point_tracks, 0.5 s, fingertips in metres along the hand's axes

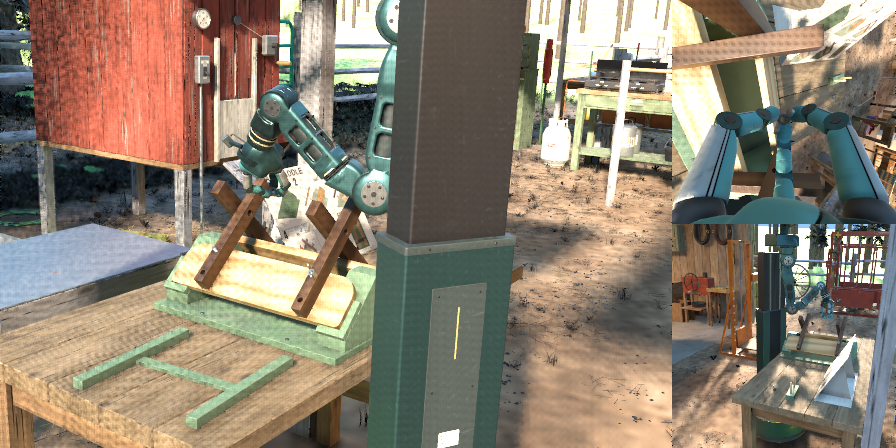R -142 -77 1769, 16 59 79, 89 -44 15, 11, tips 0 -15 151, 13 7 151, -11 6 151. Base. Camera 641, 4 -97 -25
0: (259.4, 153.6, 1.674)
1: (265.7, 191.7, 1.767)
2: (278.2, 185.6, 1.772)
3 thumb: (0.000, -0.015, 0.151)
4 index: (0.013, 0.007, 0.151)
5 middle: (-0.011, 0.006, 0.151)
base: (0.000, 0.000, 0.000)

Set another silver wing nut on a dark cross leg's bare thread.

0: (205.3, 189.7, 1.604)
1: (222.6, 224.4, 1.699)
2: (228.0, 217.3, 1.706)
3 thumb: (0.001, 0.004, 0.141)
4 index: (-0.005, -0.009, 0.138)
5 middle: (0.004, -0.003, 0.141)
